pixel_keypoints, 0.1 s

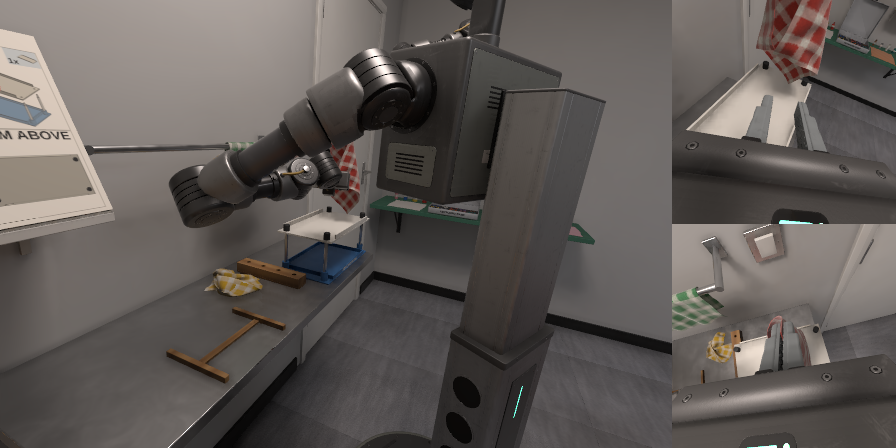R 35 -359 1184, -68 53 50, 47 -22 86, 2. L -7 -119 1042, 11 8 99, 99 10 -12, 28. Base. Camera 487, 7 -96 -28

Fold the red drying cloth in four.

R534315511507349497510350506 L491430506504442505490440506 B500500500
